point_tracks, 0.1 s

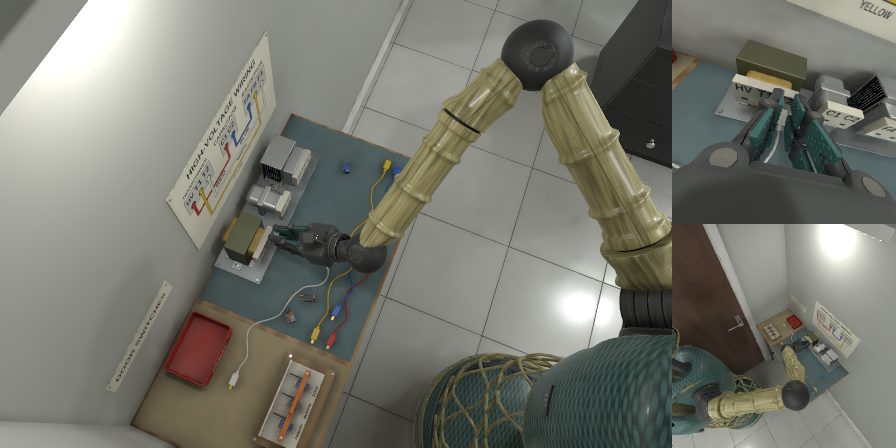R -125 31 1221, -81 -12 57, 38 -85 36, 13. Camera 1229, 3 -37 -93
0: (322.5, 243.9, 1.153)
1: (277.8, 242.6, 1.215)
2: (283.7, 230.3, 1.227)

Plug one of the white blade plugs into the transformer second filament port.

0: (318.3, 242.2, 1.156)
1: (274.9, 238.3, 1.219)
2: (278.5, 230.8, 1.226)
